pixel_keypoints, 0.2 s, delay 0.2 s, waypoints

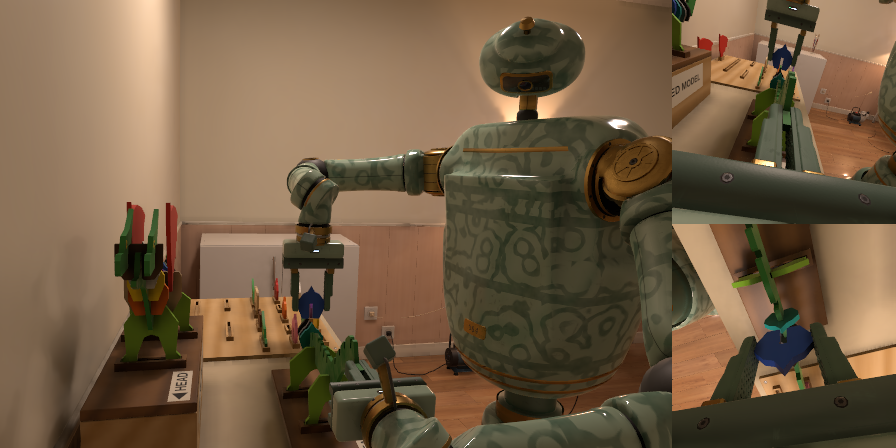R -48 152 940, -4 99 12, -98 -2 -18, 49. L 28 192 645, -23 -14 96, 97 1 24, 6. Base. Camera 428, 4 -99 -12

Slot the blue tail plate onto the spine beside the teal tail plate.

R480536483493629484462631481 L551789500527717499513718501 B500500500
